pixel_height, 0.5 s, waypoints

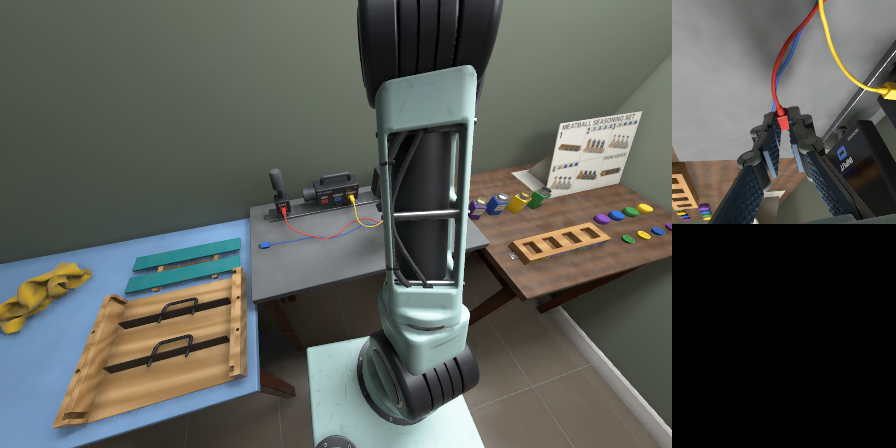R 257 556 529, 39 85 36, -67 -1 75, 11. Camera 640, 0 77 64, 100 0 0

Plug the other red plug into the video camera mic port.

R380222094489455508489
